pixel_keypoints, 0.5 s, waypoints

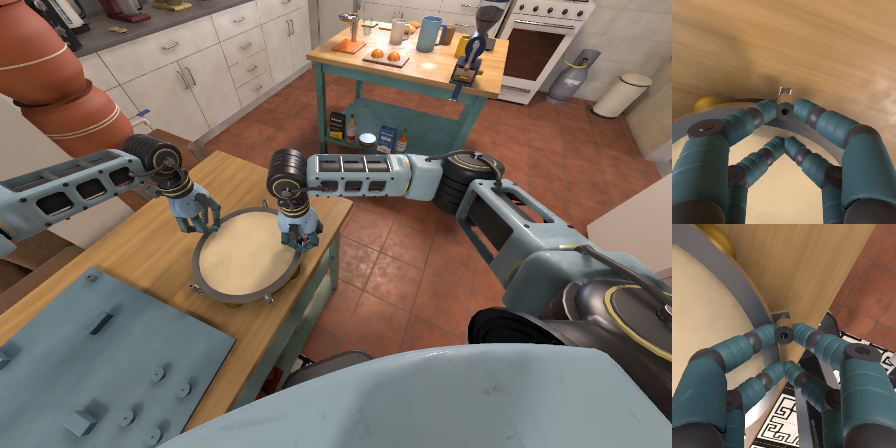R -82 44 564, 0 58 81, 100 5 -4, 8, tips 18 -12 130, 19 12 130, -19 4 130, -19 -5 130. L -336 4 591, 0 58 81, 17 -80 57, 8, tips 19 13 130, 19 -11 130, -19 -4 131, -19 6 131. Base. Head -18 54. Camera 548, 0 -58 -82

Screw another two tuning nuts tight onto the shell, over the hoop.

R459480499462523500469526498t500521490i500469480m500470478r500530479 L348455496375497493370506501t500480489i500530481m500533476r500468477 B500500500
